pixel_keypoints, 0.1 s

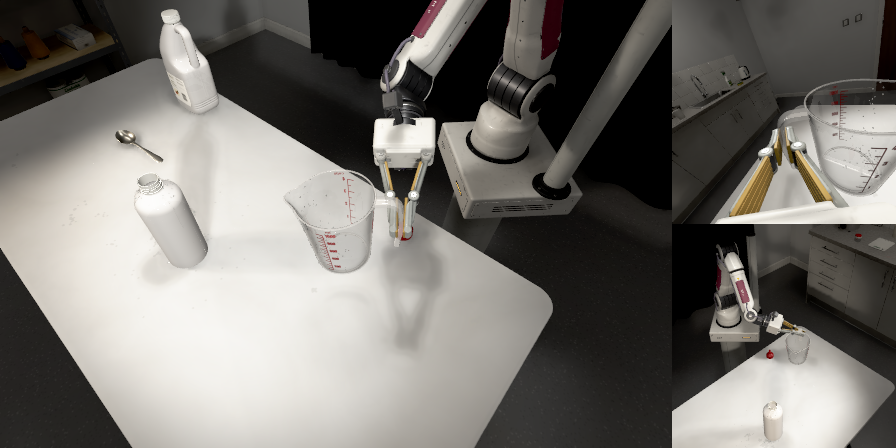R 99 2 569, -10 92 -37, -98 -3 19, 7. Camera 691, -1 -63 -78

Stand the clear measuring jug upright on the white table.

R575395538591491545579492537
